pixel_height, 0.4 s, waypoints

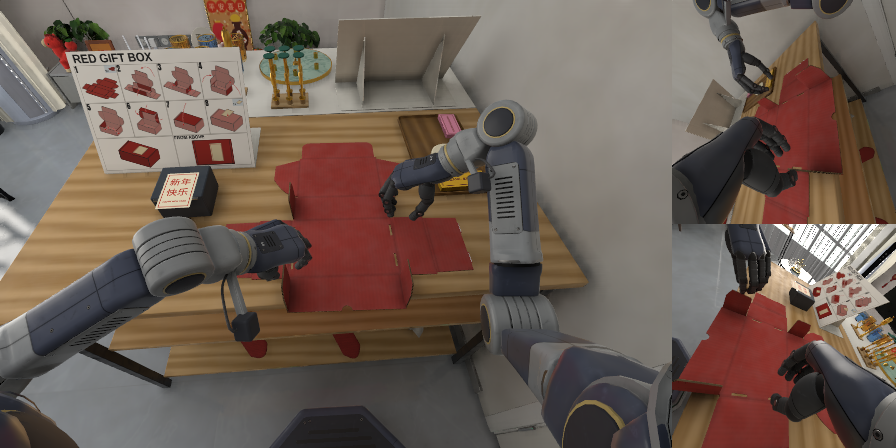R 136 474 399, -4 100 -8, -96 -2 29, 28, tips 15 25 124, 21 69 126, 4 68 126, -12 69 122, -28 70 109. L -90 481 273, -8 97 23, -84 6 -55, 29, tips 15 -25 124, 21 -69 125, 4 -69 125, -12 -69 122, -28 -71 109. Base. Head -3 52. Camera 594, 0 79 61, 100 0 0

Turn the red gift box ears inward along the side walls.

R396187109504453499500t500500500i500500500m500501500r500500500l500500500 L282267113535534521501t500500500i500500500m500499500r500500500l500500500 B500500500
